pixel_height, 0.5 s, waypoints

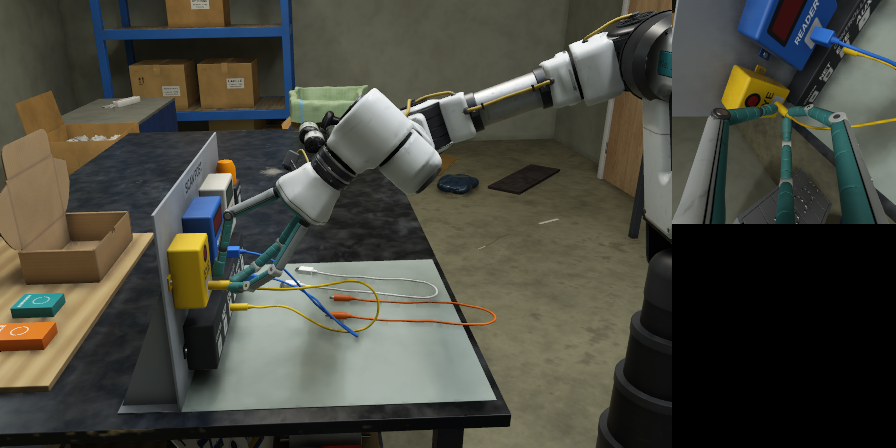R -155 362 736, -68 73 0, 73 68 0, 15, tips 0 -18 199, 9 9 200, -6 10 200. Camera 541, -1 36 93, 100 2 0

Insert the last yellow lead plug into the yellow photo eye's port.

R230278178500500500506t500500500i506496498m495500500
